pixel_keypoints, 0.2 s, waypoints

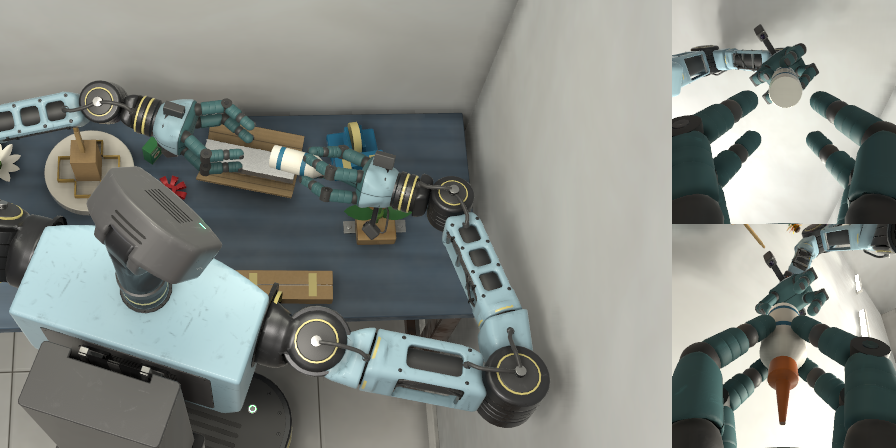R -37 -88 1721, -96 -27 11, -22 43 -88, 11, tips 19 -14 130, 19 13 130, -19 14 130, -19 -15 130. L -148 -122 1723, 95 30 -2, 27 -83 48, 38, tips 19 27 131, 19 -27 131, -19 -27 131, -19 27 131. Base. Camera 2667, 7 -36 -93

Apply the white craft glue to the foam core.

R534439502461402495459409500t500506498i500488495m500488495r500514495 L336349500414363497403403499t500499500i500501500m500500500r500500500 B500500500
